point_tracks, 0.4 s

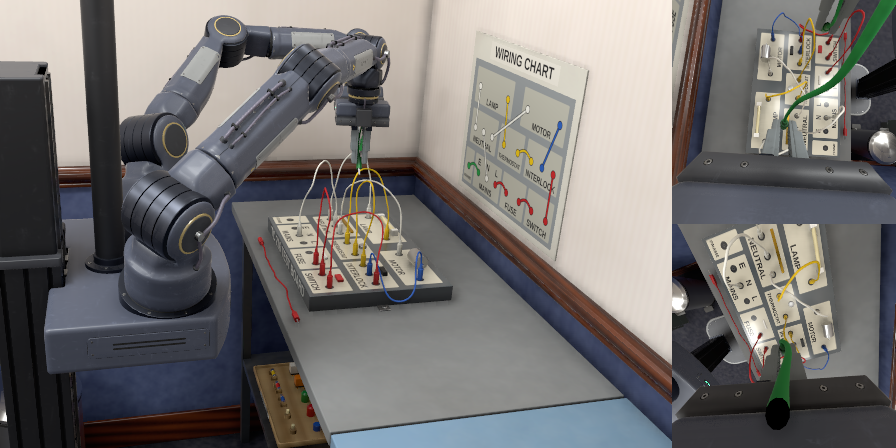R 50 -143 1680, -5 93 35, 100 3 8, 11. L 60 -200 1843, 7 99 -8, -97 4 -25, 11. Base. Camera 750, 6 -93 -37
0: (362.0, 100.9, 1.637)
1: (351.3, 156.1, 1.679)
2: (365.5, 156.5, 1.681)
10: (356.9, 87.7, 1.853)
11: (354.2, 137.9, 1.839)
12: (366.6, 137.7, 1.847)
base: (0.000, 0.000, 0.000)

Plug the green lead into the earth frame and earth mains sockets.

0: (362.5, 101.3, 1.637)
1: (354.2, 156.5, 1.679)
2: (363.5, 156.8, 1.681)
10: (357.5, 87.9, 1.853)
11: (356.9, 138.1, 1.841)
12: (365.0, 137.9, 1.846)
base: (-0.030, -0.032, 0.002)
